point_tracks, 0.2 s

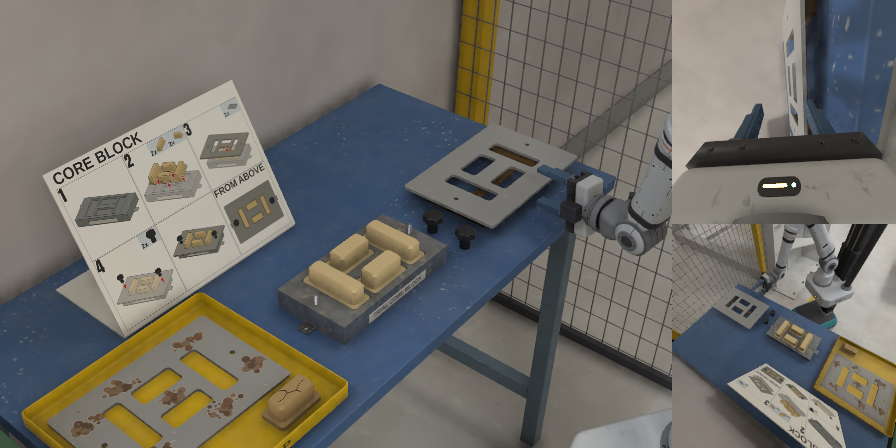R 400 -72 1864, -60 -38 70, 9 84 53, 60. Base. Camera 1124, -1 -80 -59
0: (593.3, 208.4, 1.780)
1: (544.2, 167.3, 1.843)
2: (543.4, 203.4, 1.885)
base: (0.000, 0.000, 0.000)

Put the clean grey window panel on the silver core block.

0: (592.2, 208.4, 1.782)
1: (543.1, 167.7, 1.846)
2: (542.6, 203.9, 1.888)
